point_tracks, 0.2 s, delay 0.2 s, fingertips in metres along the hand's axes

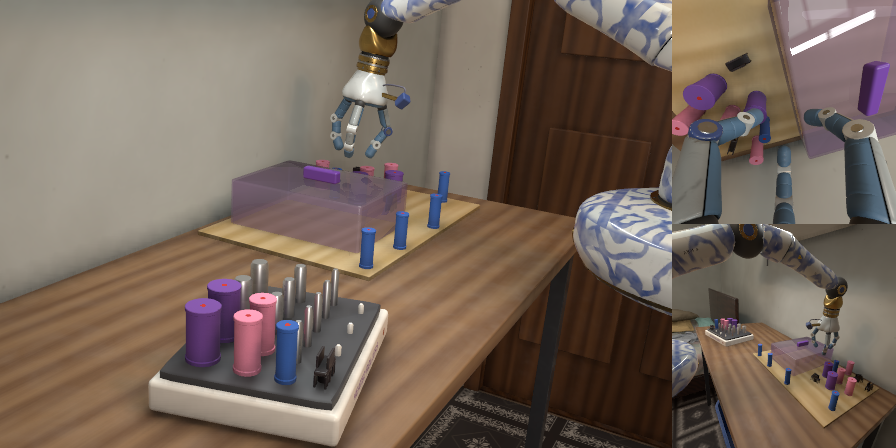R 33 -147 1460, -22 94 27, -93 -12 -34, 53, tips 0 -35 147, 30 17 146, -30 17 147. Base. Camera 445, 6 -95 -31
0: (366.6, 85.8, 1.428)
1: (369.5, 149.9, 1.472)
2: (334.3, 143.9, 1.448)
3 thumb: (0.000, -0.035, 0.147)
4 index: (0.030, 0.017, 0.146)
5 middle: (-0.030, 0.017, 0.147)
base: (0.000, 0.000, 0.000)

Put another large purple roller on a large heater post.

0: (377.5, 96.9, 1.469)
1: (377.5, 160.4, 1.504)
2: (342.0, 150.4, 1.496)
3 thumb: (0.000, -0.036, 0.147)
